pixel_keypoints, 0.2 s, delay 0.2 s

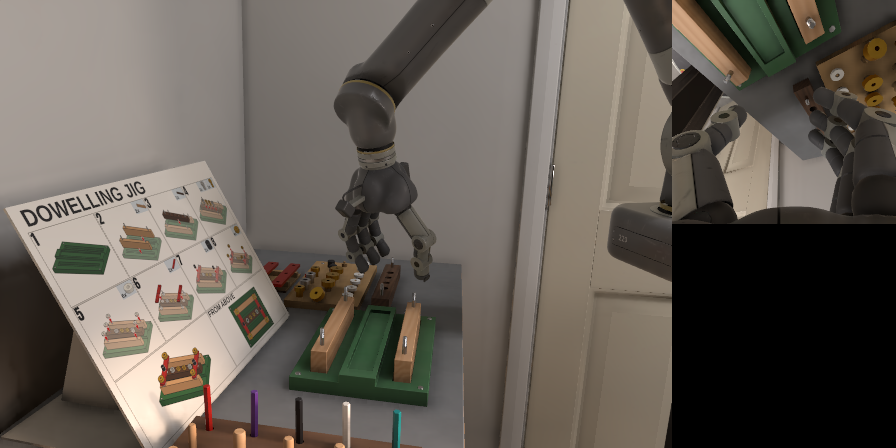R 96 59 963, 17 88 43, -70 -20 68, 80, tips 0 -60 176, 30 43 178, 0 43 178, -30 46 178. Base. Camera 1243, 2 -97 -23

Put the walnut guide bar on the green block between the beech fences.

R555439596571537603534528560t500518500i500488500m500488500r500484500 B500500500
